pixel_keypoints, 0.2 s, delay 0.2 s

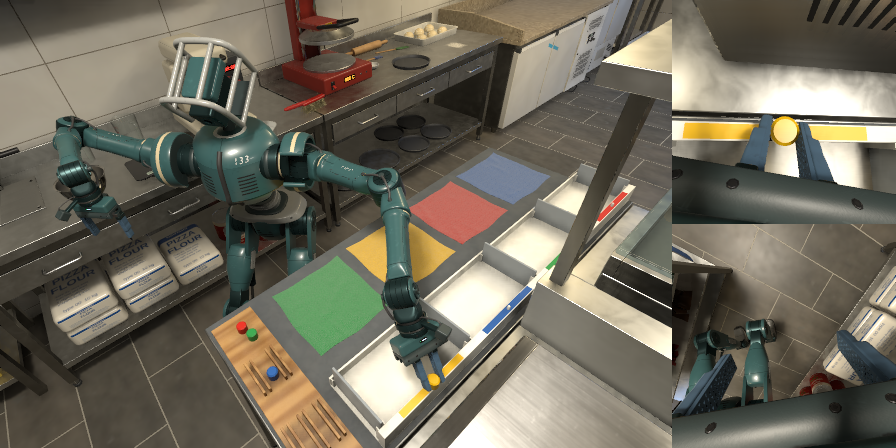R -675 24 1123, 9 75 65, -98 -5 19, 110. L 210 338 806, 36 92 14, -87 38 -31, 27. Base. Camera 876, -9 -75 -65

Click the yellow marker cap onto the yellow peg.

R257463500 L577657499584742496606719503 B500500500
